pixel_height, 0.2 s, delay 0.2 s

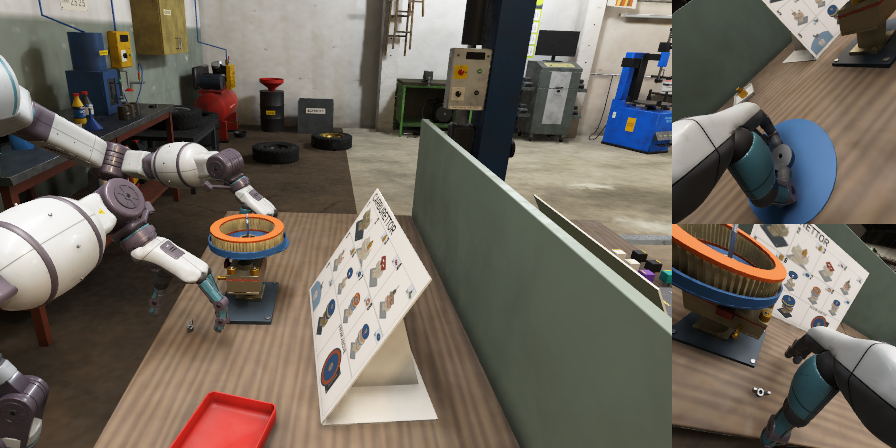R -276 520 781, -1 100 0, 98 1 -19, 119, tips 21 -14 152, 30 131 153, 6 129 154. L -206 576 1252, 2 100 0, -94 2 33, 21, tips 23 -29 133, 25 -86 135, 9 -56 79. Base. Camera 578, 1 38 93, 100 -3 0

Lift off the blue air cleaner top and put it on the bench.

R188306073500498499493t500509501i500496501m500496500 L260242001500500500485t502489496i501510497m500501501 B500500500
